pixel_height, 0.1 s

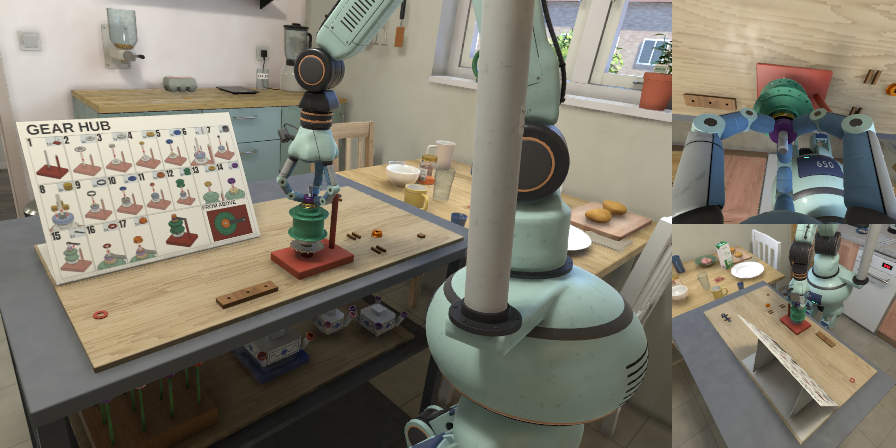R -27 315 857, -1 100 0, 96 1 28, 23, tips 0 -20 131, 16 9 131, -17 11 131. Base. Camera 466, 3 39 92, 100 -8 0

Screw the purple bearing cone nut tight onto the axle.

R309200152500541500485t500512492i482491487m518488487 B500500500
